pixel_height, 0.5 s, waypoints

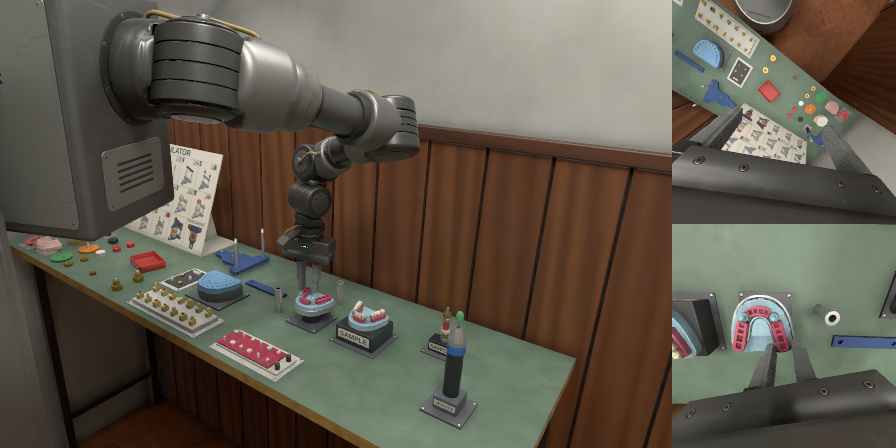R -50 519 1024, 0 100 0, -93 -1 38, 22. L -582 159 1211, 0 100 0, -97 0 23, 110. Base. Camera 587, 1 34 94, 100 -2 0

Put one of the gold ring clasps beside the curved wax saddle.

R308277087500499500501 L091110428 B500500500
